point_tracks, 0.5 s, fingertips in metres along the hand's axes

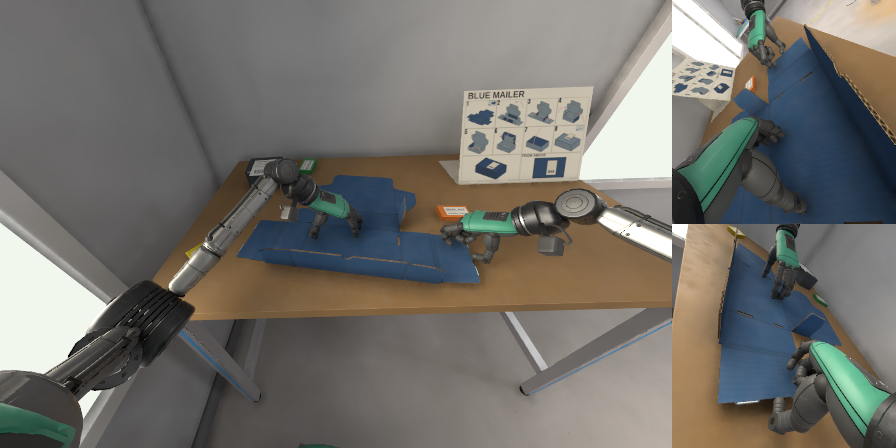R 299 68 539, -7 71 70, -77 -49 42, 28, tips 16 17 107, 16 76 108, 6 44 74, -10 40 66, -21 39 59. L 1 27 594, 5 68 73, -100 9 -2, 93, tips 12 10 123, 20 -99 125, 4 -97 125, -13 -100 122, -28 -98 106. Base. Camera 420, -3 -76 -65
0: (486.5, 214.4, 0.455)
1: (469.4, 256.5, 0.529)
2: (449.6, 245.8, 0.549)
3 thumb: (0.016, 0.017, 0.107)
4 index: (0.016, 0.076, 0.108)
5 middle: (0.006, 0.044, 0.074)
6 ring: (-0.010, 0.040, 0.066)
7 little: (-0.021, 0.039, 0.059)
10: (333.0, 198.8, 0.507)
11: (314.1, 235.1, 0.593)
12: (356.5, 231.2, 0.596)
13 thumb: (0.012, 0.010, 0.123)
14 index: (0.020, -0.099, 0.125)
15 middle: (0.004, -0.097, 0.125)
16 ring: (-0.013, -0.100, 0.122)
17 little: (-0.028, -0.098, 0.106)
base: (0.000, 0.000, 0.000)

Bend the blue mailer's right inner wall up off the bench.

0: (484.3, 211.5, 0.455)
1: (466.8, 253.7, 0.529)
2: (448.5, 243.8, 0.548)
3 thumb: (0.018, 0.020, 0.104)
4 index: (0.016, 0.077, 0.108)
10: (331.9, 205.6, 0.523)
11: (314.6, 240.5, 0.608)
12: (354.5, 236.8, 0.610)
13 thumb: (0.015, 0.005, 0.124)
14 index: (0.021, -0.099, 0.125)
15 middle: (0.004, -0.099, 0.125)
16 ring: (-0.012, -0.099, 0.122)
17 little: (-0.028, -0.100, 0.105)
